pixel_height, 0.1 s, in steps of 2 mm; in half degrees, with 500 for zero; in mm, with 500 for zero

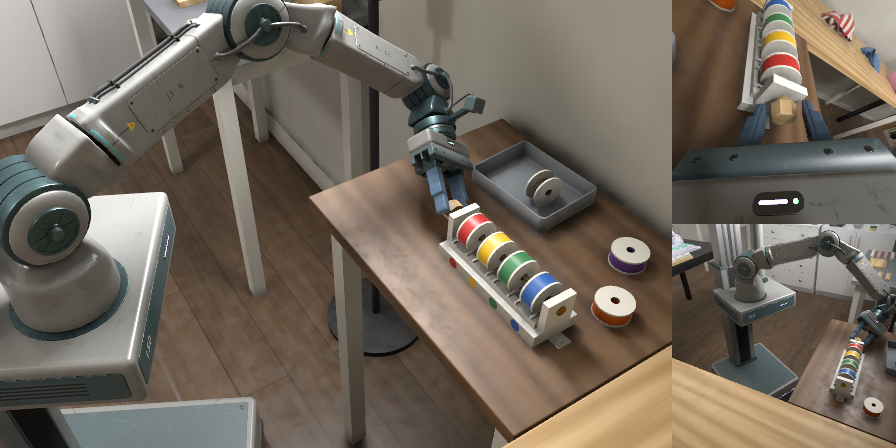R 150 753 833, 12 41 -90, -67 -63 -38, 43. Camera 1591, -3 68 73, 100 4 0

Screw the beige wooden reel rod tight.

R450209418479500536460
